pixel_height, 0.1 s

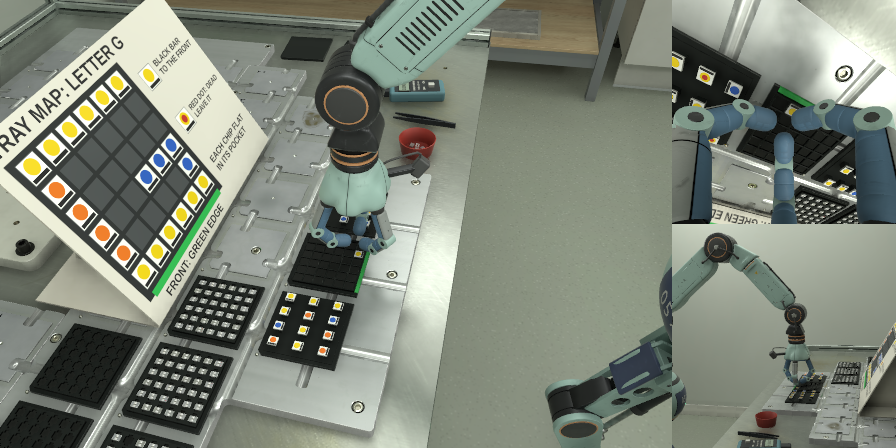R 1 582 554, 0 100 1, -25 1 -97, 16, tips 0 -16 133, 14 8 133, -14 8 133. Base. Camera 606, -3 70 71, 100 5 0

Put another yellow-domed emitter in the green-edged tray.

R347224025500500500501t500500500i500500500m501500500
